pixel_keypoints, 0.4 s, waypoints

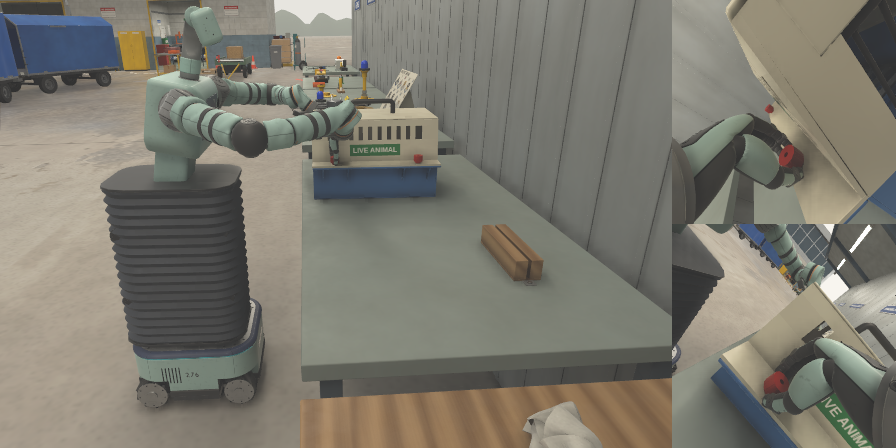R -4 -205 1494, -2 82 57, -14 -57 81, 28, tips 13 16 105, 18 56 105, 4 56 105. L -12 -328 1805, 26 90 34, -96 22 16, 25, tips 12 -20 104, 18 -58 105, 3 -57 105. Base. Camera 507, -2 -93 -37

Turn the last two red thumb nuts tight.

R497347500498404505498397495t500502500i500493500m500494500 L487322502492370501500368500t500496499i500502500m500503500 B500501500
